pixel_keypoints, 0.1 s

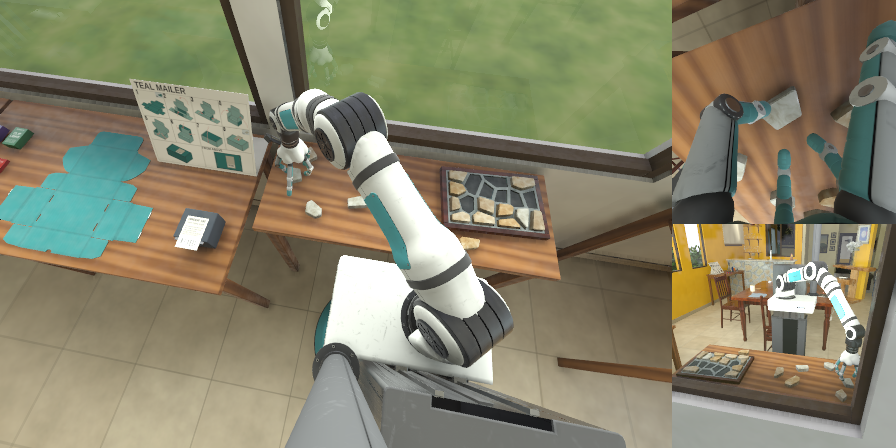R -149 -211 996, 1 40 92, 99 -14 5, 61, tips 0 -38 147, 112 -37 130, 23 31 146, -22 31 146, -113 -37 129. Base. Camera 894, 0 -39 -92

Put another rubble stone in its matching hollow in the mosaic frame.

R454388512448420510471416511t500500500i500500500m500500500r500500500l500500500 B500500500
